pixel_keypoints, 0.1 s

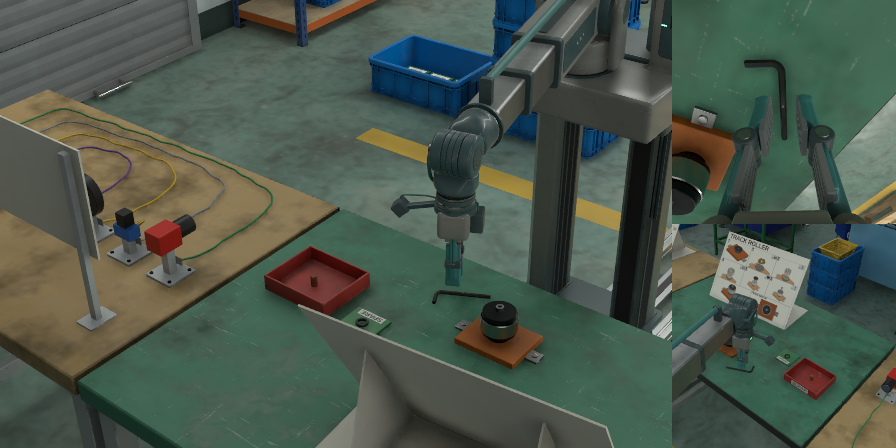R 200 82 1799, 4 85 53, 22 -52 82, 20. Base. Camera 1077, -4 -85 -53

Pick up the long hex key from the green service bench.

R618501507615598508618581506 B500500500
